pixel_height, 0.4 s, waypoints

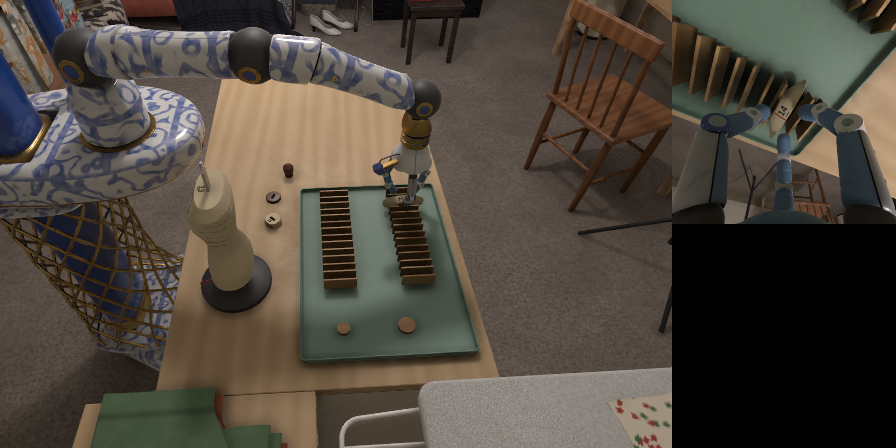R 159 740 747, -2 100 0, -5 0 100, 38, tips 0 -27 147, 23 14 147, -24 13 147. Base. Camera 803, 0 75 66, 100 0 0

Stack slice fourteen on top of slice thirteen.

R403196051500500500499i500500500m500500501 B500500500
